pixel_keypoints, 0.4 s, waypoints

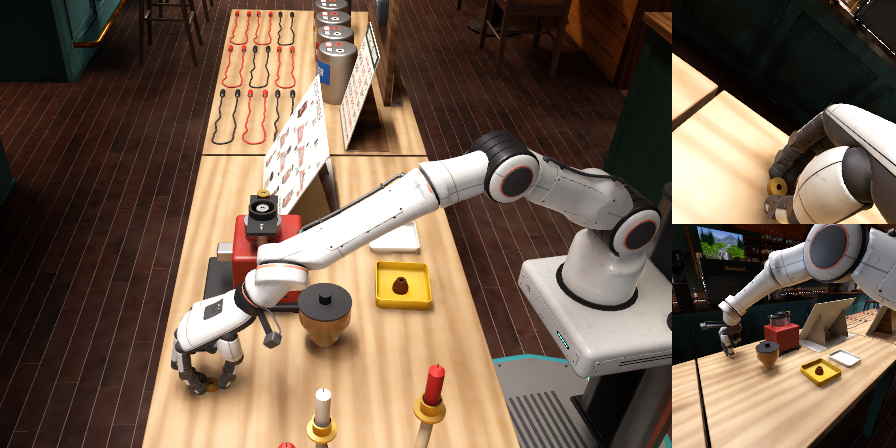R -232 290 1233, -5 80 60, -100 0 -7, 20, tips 21 44 177, 34 85 179, 9 86 179, -14 57 94, -30 55 85. Base. Camera 1780, 4 -80 -60

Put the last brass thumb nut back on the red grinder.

R370664500381731500369731501t502520494i498491497m499491496r500500496l501500496 B500500500
